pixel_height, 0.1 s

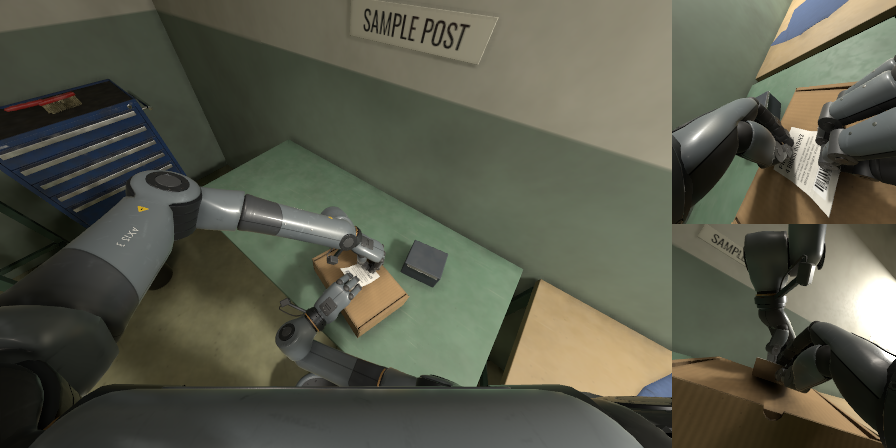R 41 633 280, 53 52 67, 54 -82 20, 0, tips 17 41 123, 24 54 124, 6 54 125, -13 49 121. L 106 649 330, 4 100 0, -99 4 14, 0, tips 16 -41 123, 24 -52 124, 6 -51 125, -13 -51 121. Base. Head 0 52. Camera 750, 0 79 61, 100 0 0

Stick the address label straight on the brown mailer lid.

R349279117500500500501t501506498i500496498m500496498r500500500 L368267099t501496499i500503499m500501499r500500500 B500500500
